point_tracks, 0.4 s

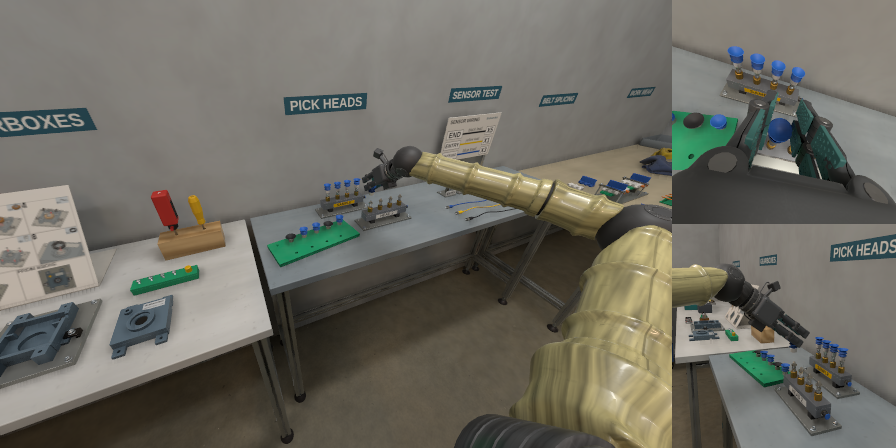R 131 -155 931, -32 10 94, 91 -23 34, 28. Camera 1424, 0 -83 -55
0: (387.0, 172.1, 0.818)
1: (364.6, 182.4, 0.923)
2: (375.8, 180.2, 0.939)

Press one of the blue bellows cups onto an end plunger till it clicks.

0: (386.3, 177.7, 0.831)
1: (367.5, 186.6, 0.940)
2: (372.2, 185.7, 0.947)
